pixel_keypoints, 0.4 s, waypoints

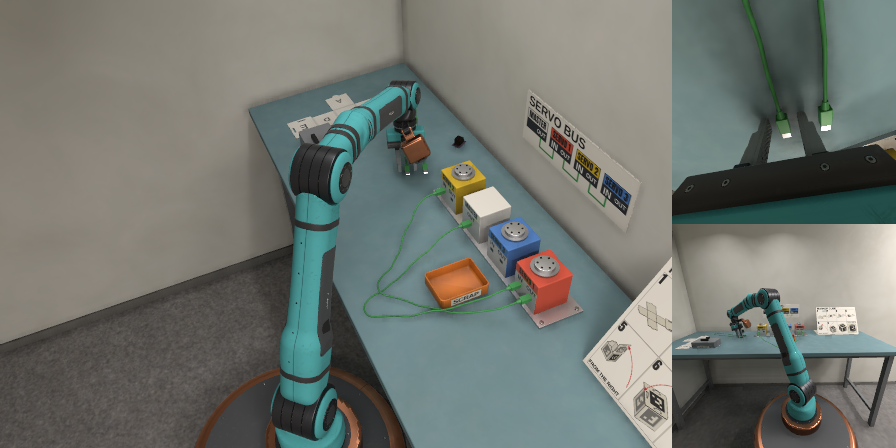R 217 -174 1861, 11 87 48, 99 -8 -8, 36. Base. Camera 2000, -12 -71 -69

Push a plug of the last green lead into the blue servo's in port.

R568358500567414499573413501
